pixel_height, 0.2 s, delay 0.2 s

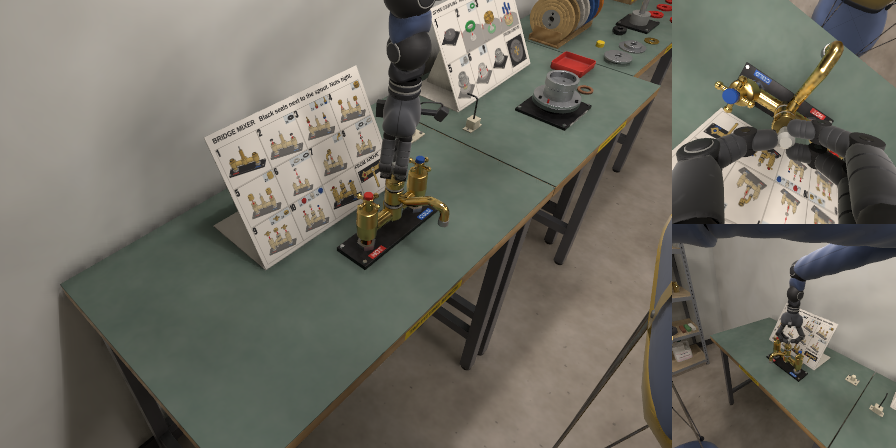R 123 673 877, -1 100 0, -24 0 -97, 9, tips 0 -18 158, 15 13 159, -15 13 159. Camera 844, 0 69 73, 100 0 0

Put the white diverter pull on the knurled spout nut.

R395171163500500500491t500508497i500494497m500493497
